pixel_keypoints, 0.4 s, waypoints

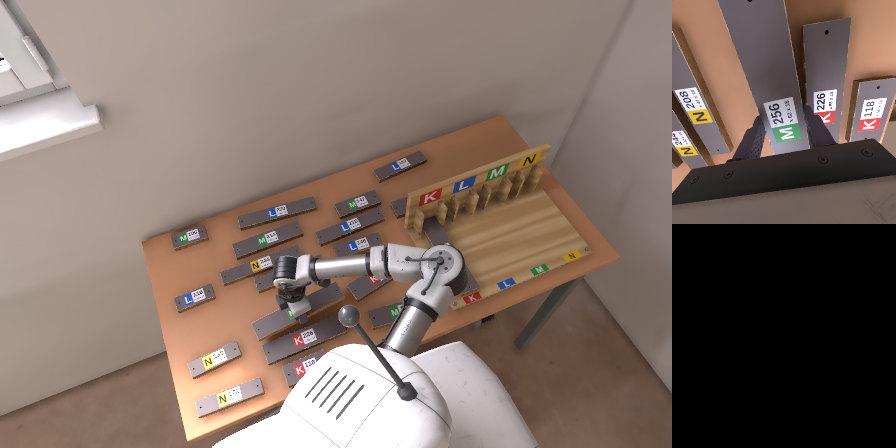R -102 233 1355, 5 54 84, 46 73 -50, 51. Base. Camera 1322, -5 -54 -84

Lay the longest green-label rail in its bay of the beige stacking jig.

R517572490509594485528611496 B500500500
